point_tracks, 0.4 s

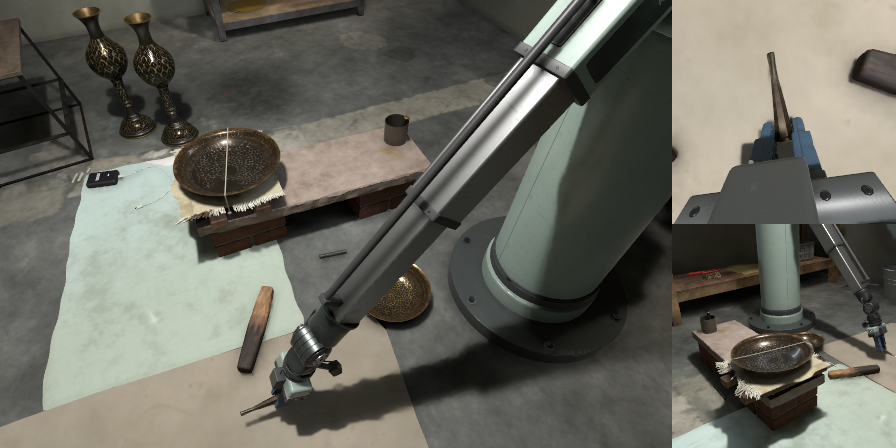R -128 396 943, -37 72 59, -35 -69 63, 21. Camera 1036, -2 -67 -74
0: (295.3, 368.9, 0.872)
1: (281.5, 404.3, 0.930)
2: (276.9, 387.1, 0.956)

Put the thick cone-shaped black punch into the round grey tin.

0: (303.1, 314.5, 0.884)
1: (292.1, 346.0, 0.958)
2: (291.3, 338.1, 0.972)
